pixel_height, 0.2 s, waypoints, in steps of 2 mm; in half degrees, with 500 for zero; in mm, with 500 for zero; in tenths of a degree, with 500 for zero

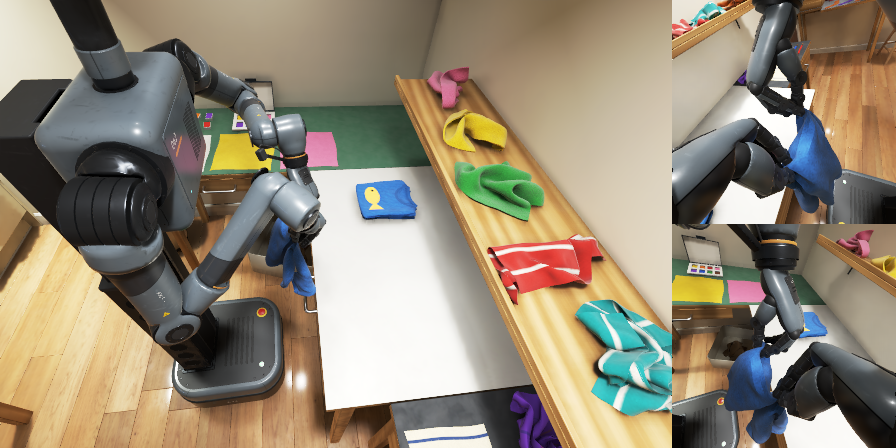R -69 650 494, -34 94 -3, 57 24 79, 0, tips 12 44 122, 23 47 124, 6 55 126, -13 47 121. L -87 671 591, -35 94 -5, -75 -25 62, 0, tips 18 -40 123, 24 -57 126, 6 -57 126, -13 -48 121. Base. Camera 1721, 4 77 64, 100 -5 0

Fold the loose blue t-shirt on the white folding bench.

R290237533499499500500t510532482i498480489m500485492r499501500 L286213522501500500499t505465480i498524489m500514492r500499500 B500500500
